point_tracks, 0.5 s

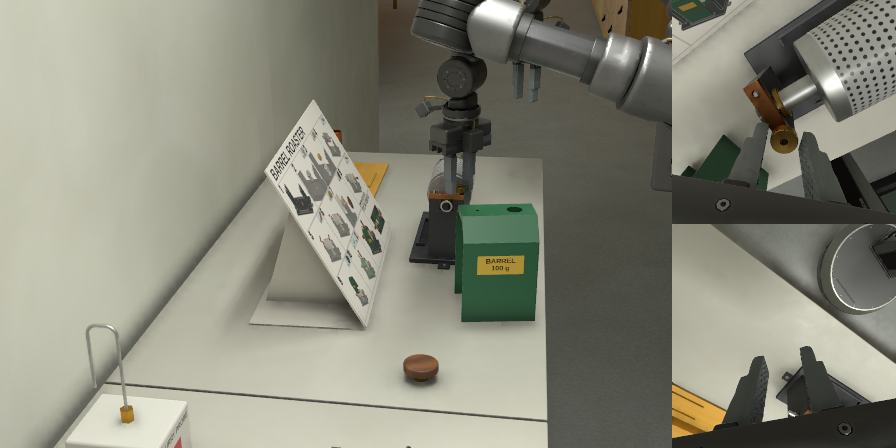R 405 -277 2002, 3 93 38, 61 28 -74, 31. L 229 -72 1742, 2 93 38, 82 -23 52, 30. Base. Camera 754, -3 -93 -38
0: (527.4, 37.2, 1.957)
1: (515.6, 91.3, 2.021)
2: (533.8, 95.6, 1.983)
10: (459.9, 121.9, 1.697)
11: (468.3, 181.5, 1.755)
12: (447.9, 187.2, 1.729)
base: (0.000, 0.000, 0.000)

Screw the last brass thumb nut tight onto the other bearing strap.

0: (527.4, 37.3, 1.957)
1: (515.7, 91.4, 2.021)
2: (533.8, 95.7, 1.983)
10: (460.0, 122.2, 1.697)
11: (467.9, 183.2, 1.748)
12: (448.7, 186.0, 1.736)
